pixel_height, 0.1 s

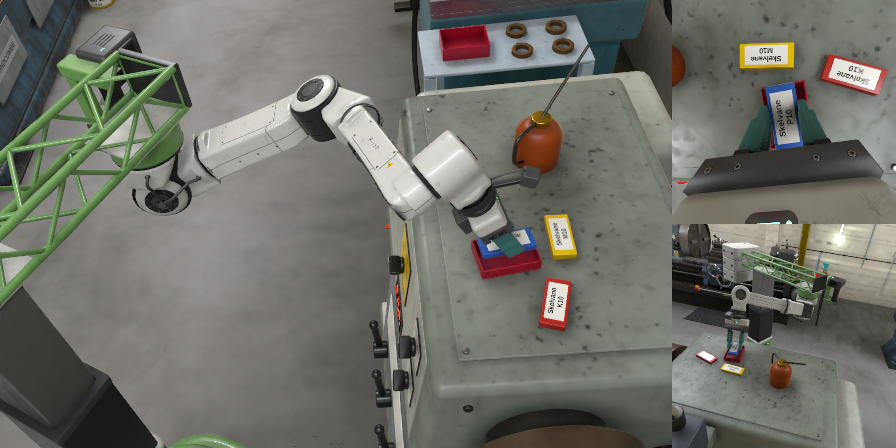R 184 890 712, 46 88 8, 15 1 -99, 39. Camera 943, -9 75 65, 99 11 0

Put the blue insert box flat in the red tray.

R508239049500500500495
